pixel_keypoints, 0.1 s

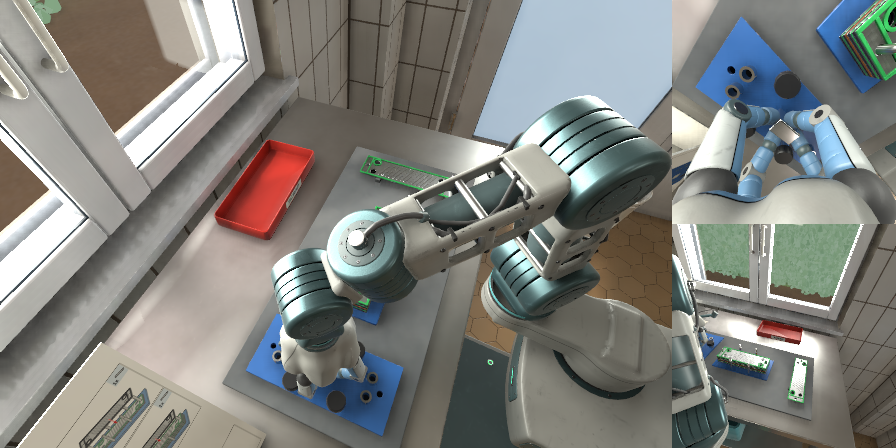R -20 222 579, 2 58 81, 92 31 -25, 25, tips 0 -21 155, 13 0 157, 0 23 156, -13 0 157. Base. Camera 1570, -2 -58 -81

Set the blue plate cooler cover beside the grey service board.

R483669501478700497495712504t500524486i461500467m500460471r540500467 B500500500
